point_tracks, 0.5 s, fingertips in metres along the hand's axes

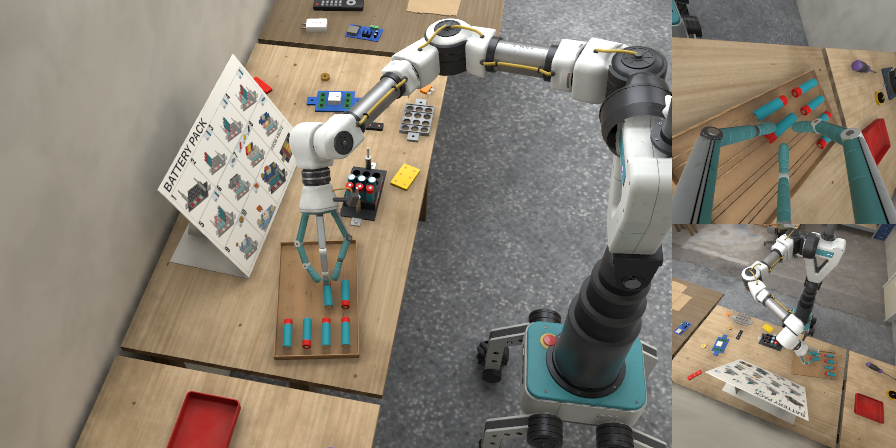R -21 114 1594, 9 97 21, -85 19 -49, 27, tips 0 -20 200, 18 10 200, -18 10 200. Base. Camera 2176, -6 -61 -79
0: (319.7, 221.6, 1.568)
1: (334.6, 274.1, 1.606)
2: (315.4, 279.1, 1.582)
3 thumb: (0.000, -0.020, 0.200)
4 index: (0.018, 0.010, 0.200)
5 middle: (-0.018, 0.010, 0.200)
base: (0.000, 0.000, 0.000)

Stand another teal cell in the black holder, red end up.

0: (320.8, 229.9, 1.592)
1: (331.3, 282.7, 1.624)
2: (320.6, 285.4, 1.611)
3 thumb: (0.000, -0.015, 0.200)
4 index: (0.012, 0.008, 0.200)
5 middle: (-0.012, 0.007, 0.200)
